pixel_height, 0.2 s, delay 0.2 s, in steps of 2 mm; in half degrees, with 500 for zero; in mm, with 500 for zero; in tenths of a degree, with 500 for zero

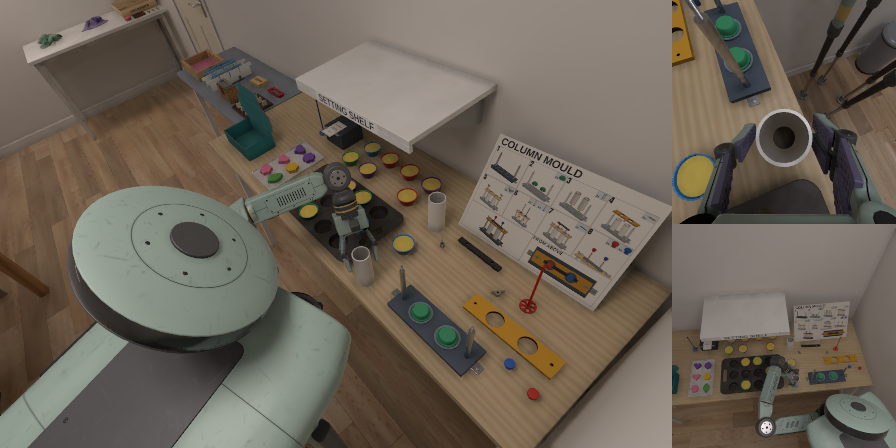R -77 842 619, 13 87 -48, -96 0 -27, 70. Base. Camera 1764, -13 73 67, 98 18 0

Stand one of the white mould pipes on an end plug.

R361259461500500500460 B500500500
